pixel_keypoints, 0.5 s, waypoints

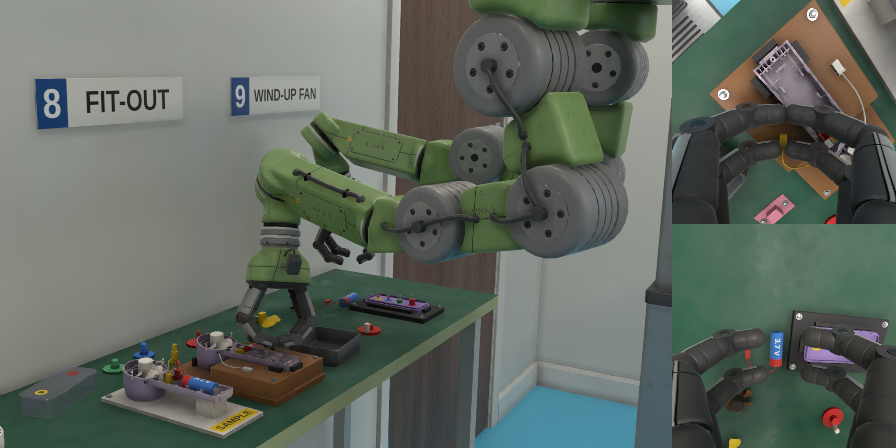R 36 71 1618, 22 92 32, 90 -6 -42, 28, tips 18 -22 131, 18 22 131, -18 22 130, -18 -22 131. L -91 184 1229, -5 99 -9, -95 -7 -30, 0, tips 18 7 130, 18 -6 130, -18 -9 131, -18 9 131. Base. Camera 1255, 2 -98 -19

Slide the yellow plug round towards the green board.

R504467500t500500500i500500500m500500500r500500500 L432561505415679513429681503t500498499i500501499m500504497r500496498 B500500500
